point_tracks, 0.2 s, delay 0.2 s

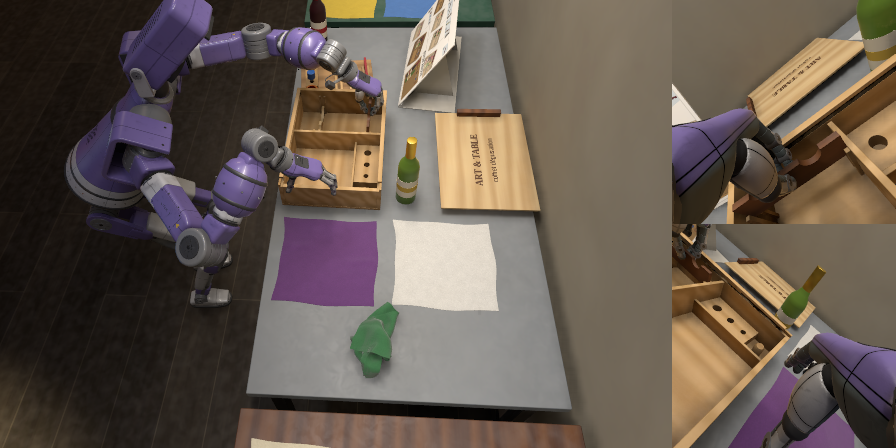R -69 -100 1343, 4 56 83, 99 -11 2, 96, tips 15 -12 123, 21 106 124, 4 106 125, -13 107 122. L 106 -358 1567, 9 54 84, -99 -6 14, 3, tips 15 -37 124, 23 -55 125, 6 -55 125, -10 -43 55. Base. Camera 1202, -4 -56 -83
0: (305.3, 156.1, 1.244)
1: (288.1, 188.3, 1.342)
2: (330.8, 183.6, 1.344)
3: (0.015, -0.012, 0.123)
4: (0.021, 0.106, 0.124)
5: (0.004, 0.106, 0.125)
6: (-0.013, 0.107, 0.122)
10: (367.3, 79.5, 1.466)
11: (365.0, 109.1, 1.568)
12: (372.2, 109.3, 1.565)
13: (0.015, -0.037, 0.124)
14: (0.023, -0.055, 0.125)
15: (0.006, -0.055, 0.125)
16: (-0.010, -0.043, 0.055)
base: (0.000, 0.000, 0.000)

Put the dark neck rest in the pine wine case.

10: (365.0, 83.7, 1.481)
11: (365.3, 112.9, 1.582)
12: (371.6, 112.8, 1.578)
13: (0.017, -0.058, 0.116)
14: (0.022, -0.046, 0.122)
15: (0.005, -0.046, 0.121)
